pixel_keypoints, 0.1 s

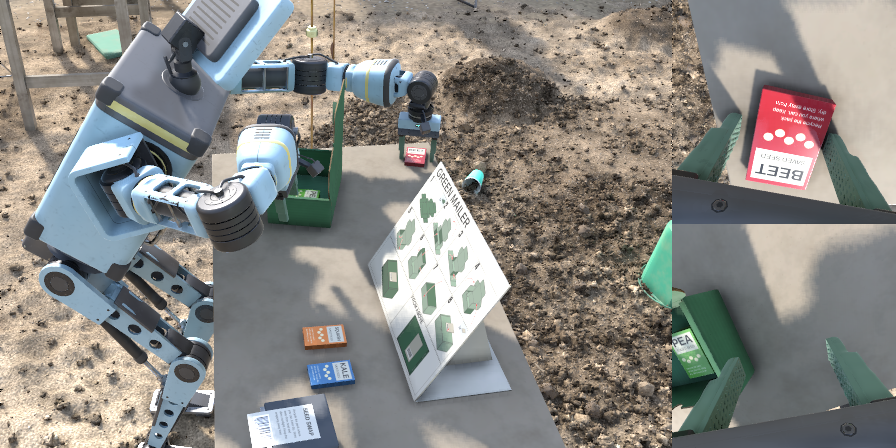R -106 -46 1792, 8 69 72, -23 72 -66, 72. L 224 -189 2231, -1 81 58, -99 -11 13, 72. Base. Camera 1948, 1 -81 -58

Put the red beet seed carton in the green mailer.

L582340500564395500594400500
